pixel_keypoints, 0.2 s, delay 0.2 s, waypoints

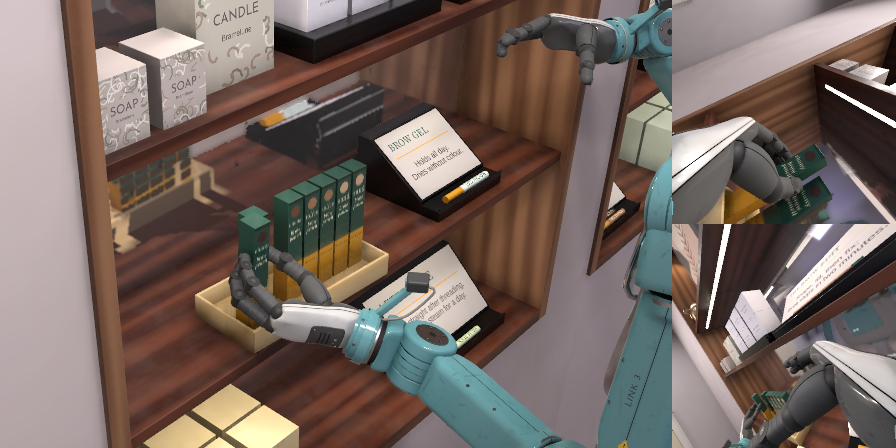R 280 -218 1369, -46 57 -68, -87 -42 24, 96, tips 15 -12 123, 21 106 124, 4 106 125. L -92 44 1200, -60 -69 41, 75 -30 59, 22, tips 15 -26 124, 21 -63 125, 4 -64 125. Camera 785, 4 -85 -52

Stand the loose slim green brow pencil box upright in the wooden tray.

R735197500 L474674512424558508406570515t500493498i500506498m499503499
